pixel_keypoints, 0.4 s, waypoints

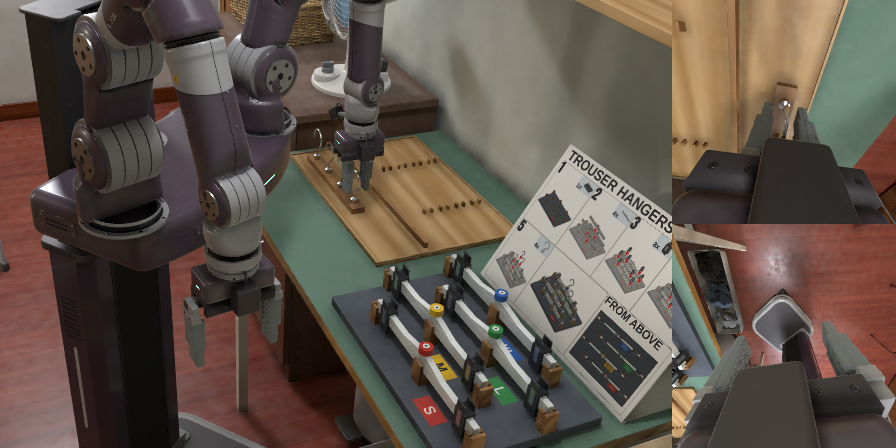R -134 155 1091, -6 84 54, -86 23 -46, 94. L 42 -84 1762, -6 85 53, -91 17 -37, 30. Base. Camera 931, 6 -84 -53

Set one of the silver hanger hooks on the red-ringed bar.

R397563500 L523364500514440503523439497 B500500500
